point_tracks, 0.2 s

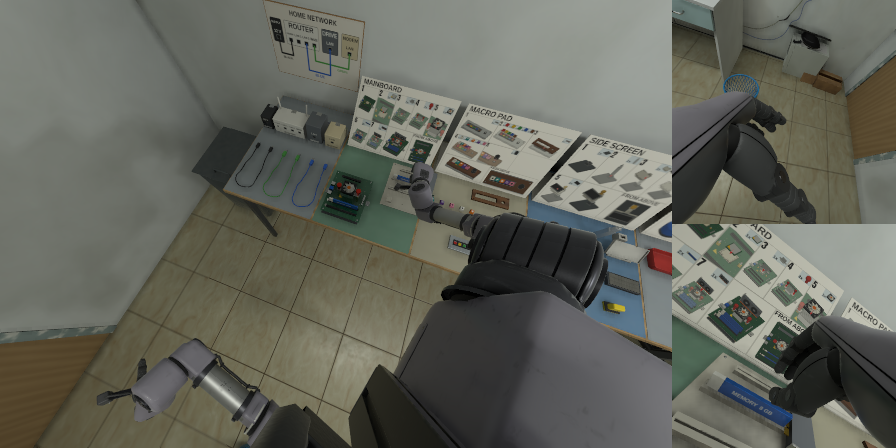R 336 -214 974, 10 -5 99, 32 -94 -8, 18, tips 15 30 124, 22 63 125, 5 63 125, -11 40 66, -27 38 59. L -513 428 595, -70 -5 71, 2 -100 -5, 96, tips 15 12 123, 26 -105 124, 5 -106 125, -16 -106 122, -40 -102 103. Base. Camera 925, 0 -36 -93
0: (419.9, 168.7, 0.855)
1: (410.6, 178.1, 0.976)
2: (413.7, 169.7, 0.973)
3: (0.015, 0.030, 0.124)
4: (0.022, 0.063, 0.125)
5: (0.005, 0.063, 0.125)
6: (-0.011, 0.040, 0.066)
7: (-0.027, 0.038, 0.059)
10: (146.6, 413.6, 0.509)
11: (141.4, 362.9, 0.592)
12: (142.4, 405.1, 0.598)
13: (0.015, 0.012, 0.123)
14: (0.026, -0.105, 0.124)
15: (0.005, -0.106, 0.125)
16: (-0.016, -0.106, 0.122)
17: (-0.040, -0.102, 0.103)
base: (0.000, 0.000, 0.000)

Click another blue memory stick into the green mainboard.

0: (422.1, 169.6, 0.868)
1: (412.8, 178.6, 0.989)
2: (415.9, 170.3, 0.986)
5: (0.005, 0.064, 0.125)
10: (146.5, 413.4, 0.510)
11: (141.3, 362.8, 0.592)
12: (142.4, 404.9, 0.598)
